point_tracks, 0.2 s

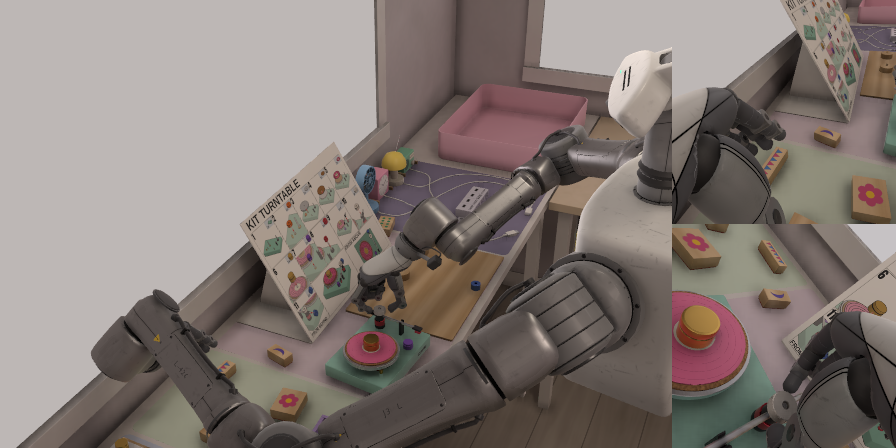R 92 182 1714, 5 86 51, -100 6 0, 17, tips 16 27 122, 17 74 123, 7 47 79, -11 44 69. L -222 253 1442, 52 64 57, 19 56 -81, 104, tips 9 10 133, 25 -112 135, 7 -113 135, -11 -113 131. Base. Camera 1114, -5 -86 -51
0: (377.8, 262.4, 1.652)
1: (388.0, 309.5, 1.714)
2: (370.2, 310.5, 1.714)
3: (0.016, 0.027, 0.122)
4: (0.017, 0.074, 0.123)
5: (0.007, 0.047, 0.079)
6: (-0.011, 0.044, 0.069)
10: (165.1, 328.4, 1.374)
11: (211.0, 392.5, 1.392)
12: (206.6, 343.0, 1.492)
13: (0.009, 0.010, 0.133)
14: (0.025, -0.112, 0.135)
15: (0.007, -0.113, 0.135)
16: (-0.011, -0.113, 0.131)
base: (0.000, 0.000, 0.000)

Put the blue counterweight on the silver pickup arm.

0: (377.7, 261.6, 1.652)
1: (387.9, 308.8, 1.713)
2: (370.2, 309.9, 1.713)
5: (0.007, 0.047, 0.080)
6: (-0.011, 0.044, 0.071)
10: (165.1, 328.3, 1.374)
11: (211.0, 392.5, 1.392)
12: (206.6, 343.1, 1.492)
